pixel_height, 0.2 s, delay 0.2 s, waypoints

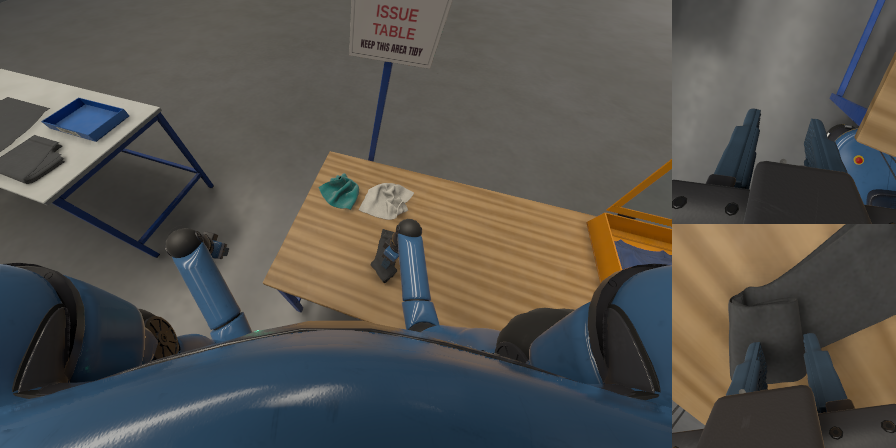R 209 847 315, -10 99 -10, 70 14 70, 36. L -403 706 304, -15 93 32, 97 21 -15, 42. Base. Head 0 60. Camera 898, 0 87 50, 100 0 0

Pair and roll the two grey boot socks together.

R386263029500500500500 L217249192 B500500500 E504496
